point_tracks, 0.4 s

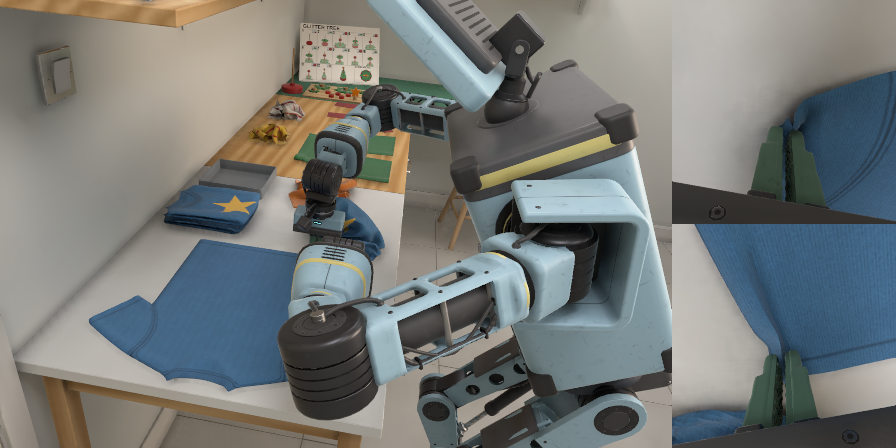R -47 78 1243, -9 87 49, -98 -16 10, 5. L -9 240 961, -8 87 48, -98 -15 10, 5. Base. Camera 691, 9 -87 -49
0: (319.0, 211.5, 1.184)
1: (320.5, 256.7, 1.242)
2: (310.1, 254.9, 1.244)
10: (335.6, 301.1, 0.903)
11: (323.4, 352.2, 0.962)
12: (336.8, 354.6, 0.959)
base: (0.000, 0.000, 0.000)

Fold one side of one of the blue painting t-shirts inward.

0: (317.6, 211.2, 1.184)
1: (319.8, 256.5, 1.241)
2: (309.0, 254.7, 1.244)
10: (333.7, 299.6, 0.901)
11: (321.6, 350.9, 0.960)
12: (335.6, 353.3, 0.958)
